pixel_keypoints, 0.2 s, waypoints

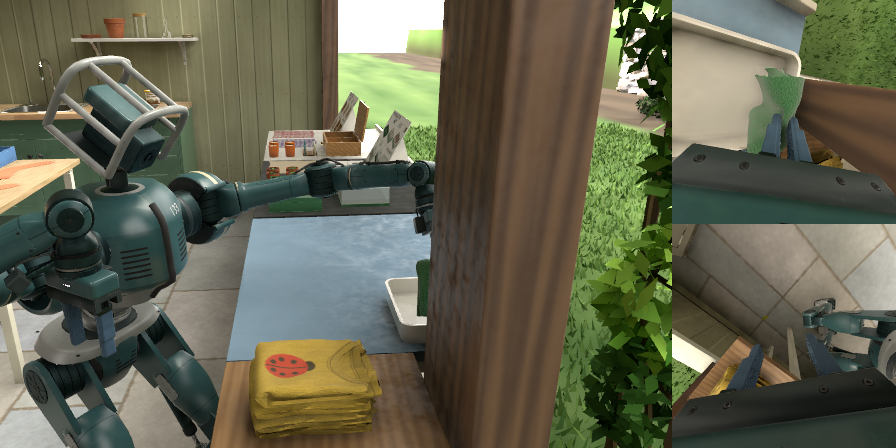R -376 182 855, 1 94 33, -87 -16 47, 60. L 241 89 1249, 18 98 -12, 1 -12 -99, 10. Base. Camera 1454, -1 -94 -33

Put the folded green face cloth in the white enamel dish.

R245568500 L594484506605561507603562502 B500500500
